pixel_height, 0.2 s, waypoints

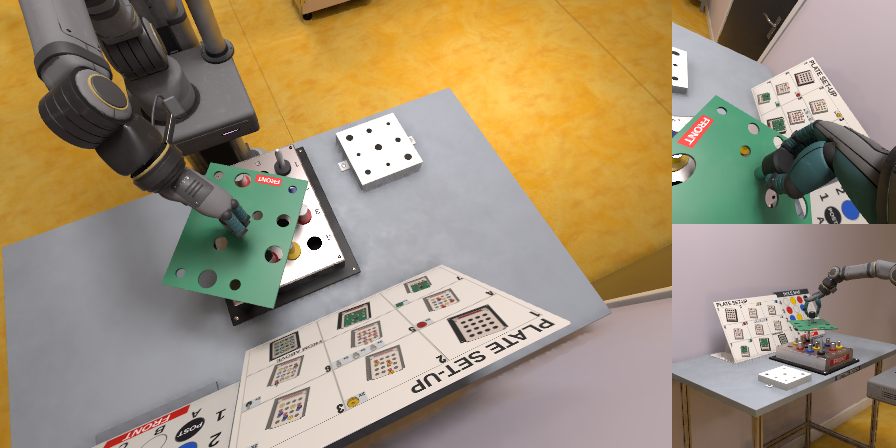R -168 464 196, 0 100 0, 84 0 -54, 23, tips 12 21 104, 17 59 106, 3 56 105. Base. Camera 660, -1 93 37, 100 1 0

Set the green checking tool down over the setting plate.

R236204200500475500485t502527490i499481493m501492496 B500500500
